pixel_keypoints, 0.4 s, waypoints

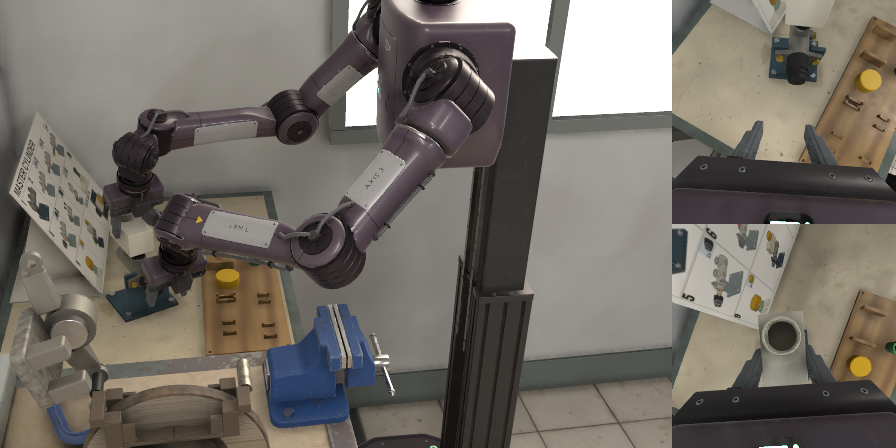R -421 7 1796, -21 67 71, 82 -27 50, 53. L -323 134 1669, -28 57 77, 82 -26 50, 56. Base. Camera 1880, 2 -87 -49

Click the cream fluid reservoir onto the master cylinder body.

R300453505282520506311507503 L340553500 B500500500
